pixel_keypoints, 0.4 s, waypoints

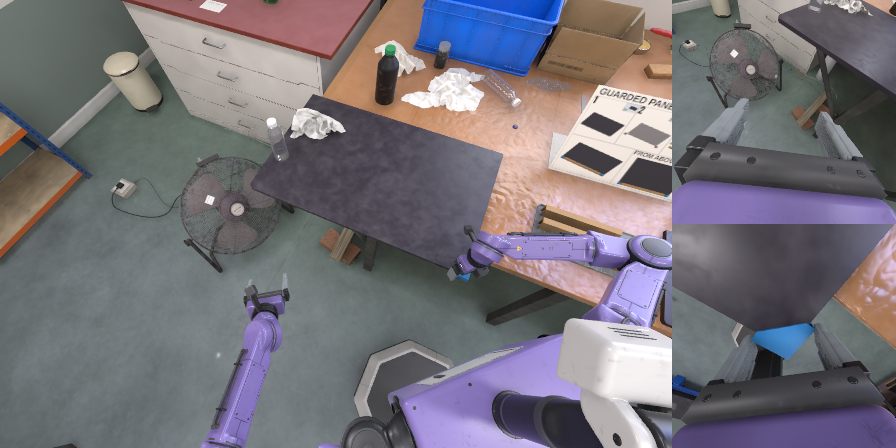R 414 152 1005, 4 44 90, 94 -31 11, 81. L -206 177 946, -13 -48 87, 98 -17 5, 94. Base. Camera 1823, -4 -44 -90

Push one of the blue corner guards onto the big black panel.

R637545504612570505637557503 L429628500
